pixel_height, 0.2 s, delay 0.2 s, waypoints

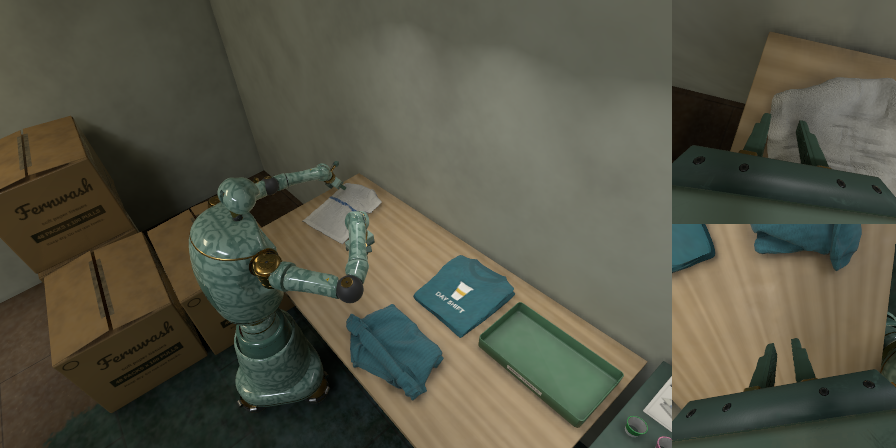R -72 1238 1133, -1 100 0, -82 -1 -57, 22. L -171 1387 1838, 39 82 43, 62 11 -77, 36. Base. Camera 1428, -10 67 74, 99 14 0

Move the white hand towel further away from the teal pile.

R361258191500499500500 L338181075495501502500 B500500500
